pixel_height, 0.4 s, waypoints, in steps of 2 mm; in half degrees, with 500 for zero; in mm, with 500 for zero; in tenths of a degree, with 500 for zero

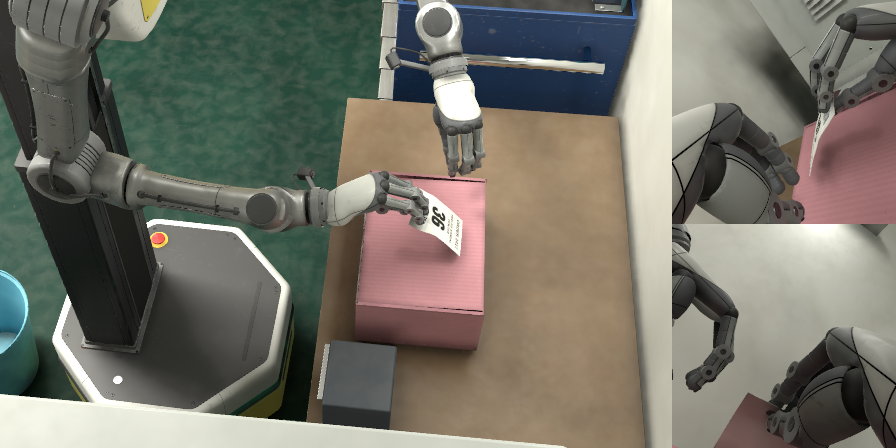R 130 1328 1000, 88 47 -2, 46 -88 -8, 0, tips 18 46 134, 25 57 135, 7 58 135, -11 53 130. L 197 1339 1100, 9 94 -33, -23 34 91, 14, tips 16 -35 135, 25 -65 136, 6 -66 135, -11 -66 131. Base. Camera 2315, 0 81 59, 100 0 0

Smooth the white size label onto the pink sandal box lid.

R416210487500500500501t499513495i498492496m500495497 L457174486i500500500m500500500r500500500
